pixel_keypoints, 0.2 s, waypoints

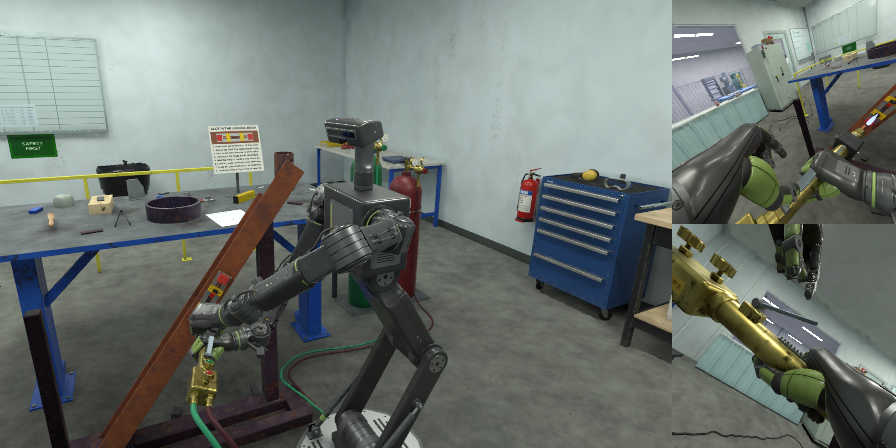R -425 412 1278, -70 67 -24, -52 -71 -48, 0, tips 76 59 100, 20 34 82, 6 28 75, -8 25 73, -19 25 74. L -349 289 1196, -23 71 66, 92 38 -8, 25, tips 15 -19 125, 15 -75 126, 6 -43 74, -10 -40 66, -22 -39 59. Base. Camera 1606, 1 -96 -29

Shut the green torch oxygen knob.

R386661500357710499352704499t492521489i500498497m500501496r500500498l502500495 L379618499383664494364655489t500499500i500501500m500500500r500500500l500500500
